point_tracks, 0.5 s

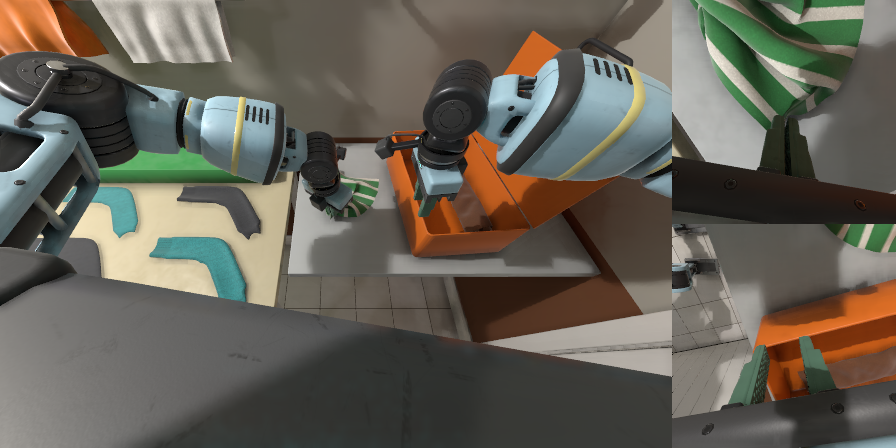R 175 -43 456, 11 53 84, -2 -84 54, 32. L -8 -37 603, 12 40 91, 79 52 -33, 2. Base. Head 9 57. Camera 1306, 0 -54 -84
0: (436.9, 155.7, 0.355)
1: (424.0, 212.6, 0.442)
2: (418.0, 192.2, 0.470)
10: (325.0, 184.1, 0.494)
11: (335.3, 211.2, 0.599)
12: (328.8, 207.1, 0.607)
base: (0.000, 0.000, 0.000)
head: (0.162, 0.999)

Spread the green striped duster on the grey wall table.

0: (436.8, 155.6, 0.355)
1: (423.9, 212.5, 0.442)
2: (418.0, 192.1, 0.470)
10: (307.0, 205.4, 0.463)
11: (319.5, 231.6, 0.567)
12: (313.6, 227.4, 0.574)
head: (0.161, 0.999)
